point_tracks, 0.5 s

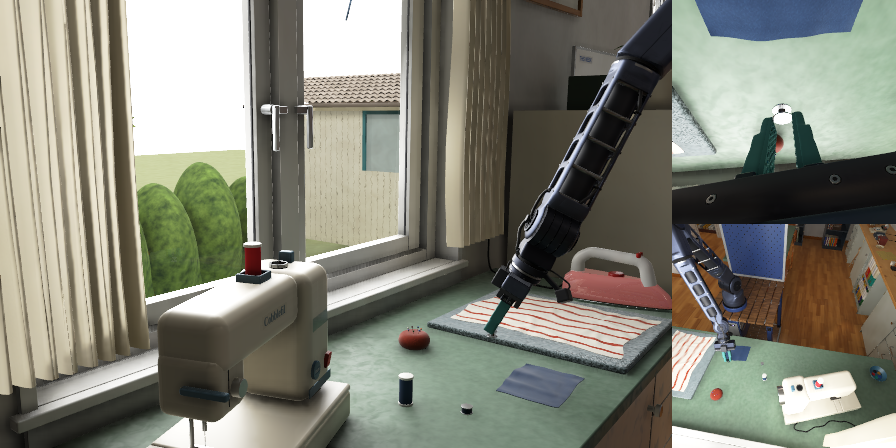R 312 201 1287, -42 84 34, -40 16 -90, 19. Camera 513, 0 -99 -17
0: (522.5, 274.6, 1.246)
1: (493.2, 320.9, 1.304)
2: (489.6, 326.7, 1.269)

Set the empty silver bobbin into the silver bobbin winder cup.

0: (491.7, 227.9, 1.204)
1: (459.4, 280.7, 1.241)
2: (459.7, 283.4, 1.221)
